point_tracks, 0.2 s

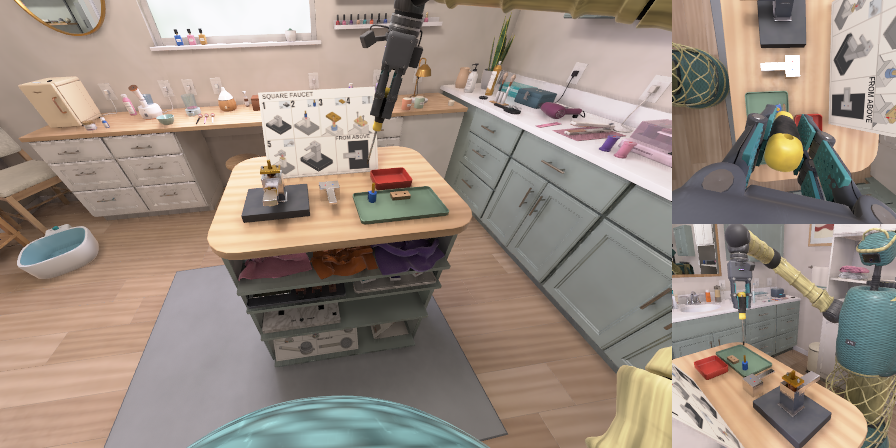R 116 -291 595, -16 70 70, 20 -67 71, 31. Base. Camera 463, -2 -76 -65
0: (398.1, 47.0, 0.511)
1: (381.0, 109.0, 0.577)
2: (382.2, 102.4, 0.613)
base: (0.000, 0.000, 0.000)

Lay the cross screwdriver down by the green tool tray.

0: (422.0, 52.9, 0.515)
1: (400.8, 110.9, 0.594)
2: (401.8, 108.3, 0.608)
base: (0.000, 0.000, 0.001)
